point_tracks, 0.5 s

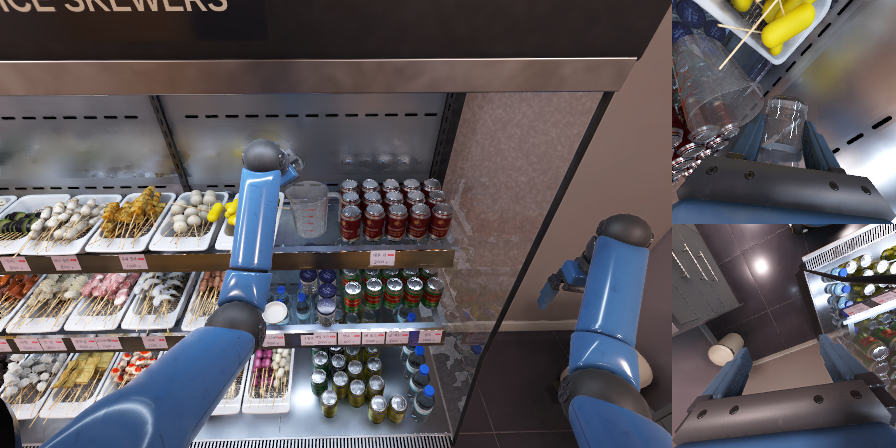R 532 188 738, 0 76 65, -98 -12 15, 94. L -129 -146 845, 5 -8 100, -56 -83 -4, 52. Camera 885, 0 -76 -65
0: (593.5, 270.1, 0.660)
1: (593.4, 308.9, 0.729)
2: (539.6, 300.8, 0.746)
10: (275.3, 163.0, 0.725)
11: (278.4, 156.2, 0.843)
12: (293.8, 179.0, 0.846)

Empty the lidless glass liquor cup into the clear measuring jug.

0: (593.7, 270.2, 0.659)
1: (593.6, 309.0, 0.729)
2: (539.7, 300.9, 0.746)
10: (277.6, 167.3, 0.732)
11: (282.1, 156.3, 0.845)
12: (291.7, 178.2, 0.854)
